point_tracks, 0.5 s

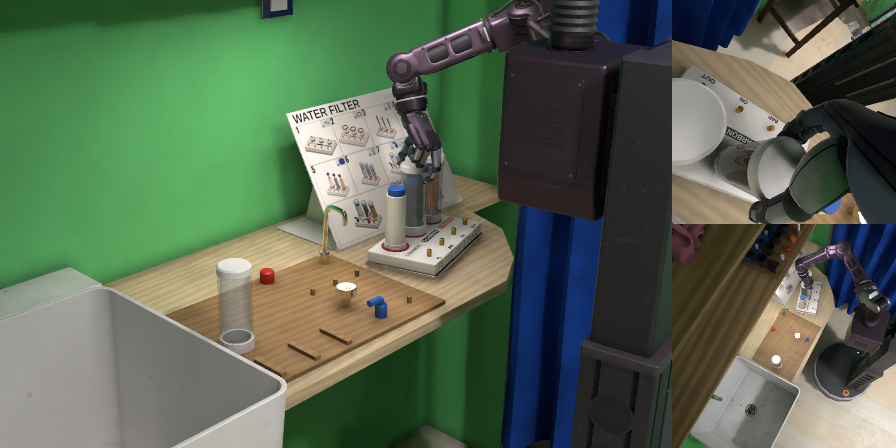R 159 -109 1827, -29 83 47, 71 52 -48, 57, tips 12 3 105, 20 73 105, 6 72 106, -9 34 55, -18 32 50. Base. Camera 733, 0 -93 -36
0: (434.7, 115.4, 1.771)
1: (400.1, 159.3, 1.846)
2: (428.6, 178.0, 1.809)
3: (0.012, 0.003, 0.105)
4: (0.020, 0.073, 0.105)
5: (0.006, 0.072, 0.106)
6: (-0.009, 0.034, 0.055)
7: (-0.018, 0.032, 0.050)
base: (0.000, 0.000, 0.000)

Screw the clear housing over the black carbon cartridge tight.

0: (427.3, 117.8, 1.754)
1: (409.8, 160.4, 1.848)
2: (418.5, 177.4, 1.804)
3: (0.013, 0.014, 0.105)
4: (0.019, 0.067, 0.105)
5: (0.006, 0.065, 0.105)
6: (-0.009, 0.034, 0.053)
7: (-0.018, 0.033, 0.048)
